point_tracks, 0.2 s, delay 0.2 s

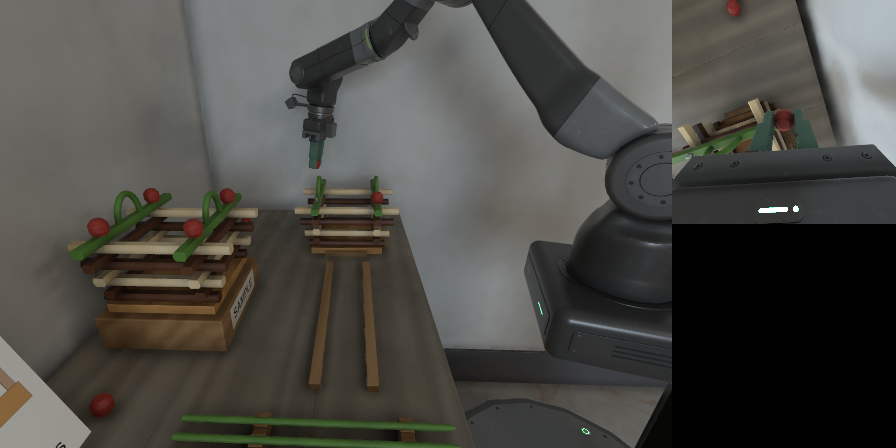R -57 -170 939, -12 89 44, 31 -39 87, 25. Base. Camera 397, -1 -92 -40
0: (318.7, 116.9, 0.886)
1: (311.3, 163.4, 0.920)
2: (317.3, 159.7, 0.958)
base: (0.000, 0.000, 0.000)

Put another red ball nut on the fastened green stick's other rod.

0: (357.0, 104.6, 0.857)
1: (354.7, 153.7, 0.884)
2: (347.7, 151.4, 0.911)
